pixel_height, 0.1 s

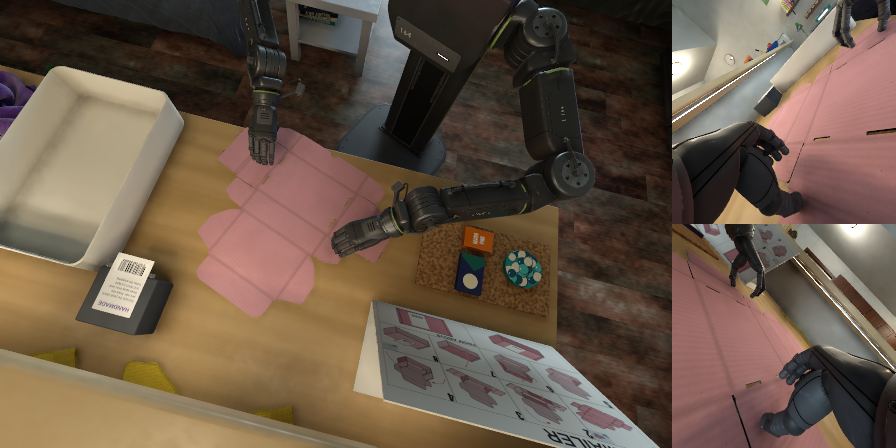R -122 686 404, -8 95 -30, -1 -31 -95, 46, tips 14 9 104, 18 68 105, 3 68 105, -10 69 102, -23 70 92. L 72 688 180, -28 95 -14, 93 30 22, 46, tips 8 -9 103, 18 -67 105, 3 -68 105, -10 -69 102, -23 -70 92. Base. Camera 711, 6 95 31, 100 -6 0

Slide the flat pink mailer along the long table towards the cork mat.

R273154020499501499507t509494500i500500500m500500500l499500500 L346243020500500501499t500500501i500500500m500500500r500500500l499500500 B500500500
